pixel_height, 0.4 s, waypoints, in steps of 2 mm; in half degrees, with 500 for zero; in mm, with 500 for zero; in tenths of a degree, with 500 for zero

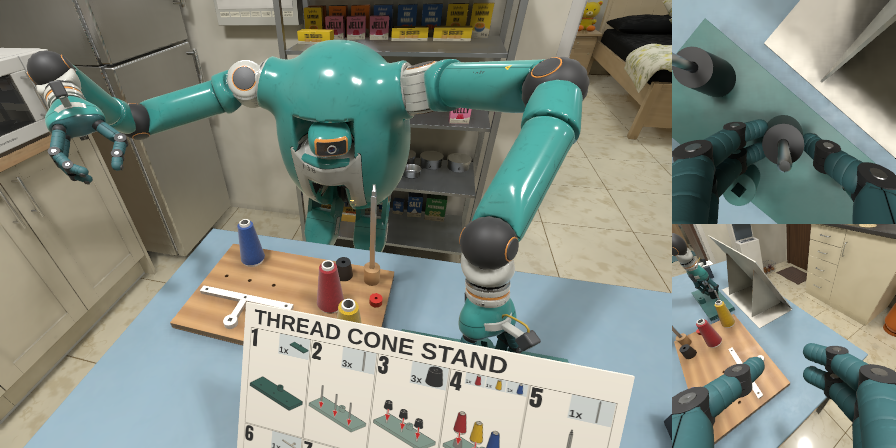R -425 282 563, 51 54 -67, -79 0 -61, 34, tips 0 -26 146, 12 25 147, -12 25 147. L 221 550 323, 11 96 -24, -92 1 -39, 29, tips 0 24 145, 12 -22 147, -12 -22 147. Base. Camera 1409, -2 60 80, 100 4 0

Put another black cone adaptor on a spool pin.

R098166564t500500500i500500500m500500500 L485372428500500500485t500494498i500504499m500505499
